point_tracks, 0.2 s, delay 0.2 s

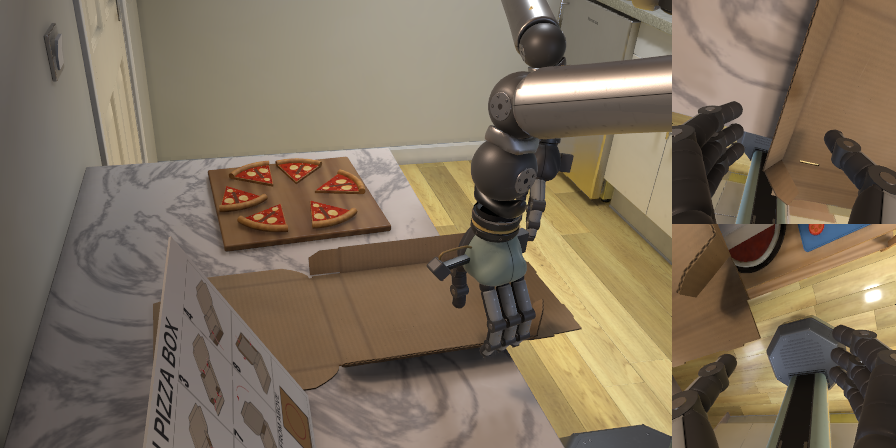R 339 -4 1234, -13 95 28, 6 -28 96, 92, tips 0 -57 145, 23 54 146, 0 54 146, -23 54 147. L 197 130 939, -1 84 54, -43 -49 76, 79, tips 0 49 144, 23 -47 147, 0 -48 147, -23 -48 147. Base. Camera 667, 1 -86 -51
0: (537.8, 155.7, 1.199)
1: (530.2, 230.1, 1.180)
2: (517.4, 212.8, 1.287)
3: (0.000, -0.057, 0.145)
4: (0.023, 0.054, 0.146)
5: (0.000, 0.054, 0.146)
6: (-0.023, 0.054, 0.147)
10: (490.3, 246.0, 0.874)
11: (458.3, 297.4, 0.977)
12: (501.0, 340.7, 0.902)
13: (0.000, 0.049, 0.144)
14: (0.023, -0.047, 0.147)
15: (0.000, -0.048, 0.147)
16: (-0.023, -0.048, 0.147)
base: (0.000, 0.000, 0.000)

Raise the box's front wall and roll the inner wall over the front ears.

0: (558.3, 176.1, 1.183)
1: (552.2, 252.1, 1.165)
2: (517.2, 228.9, 1.265)
3: (0.000, -0.056, 0.145)
5: (0.000, 0.053, 0.146)
6: (-0.023, 0.054, 0.146)
10: (451.3, 240.8, 0.899)
11: (432.7, 292.3, 1.003)
12: (453.6, 336.5, 0.918)
13: (0.000, 0.050, 0.144)
14: (0.023, -0.048, 0.146)
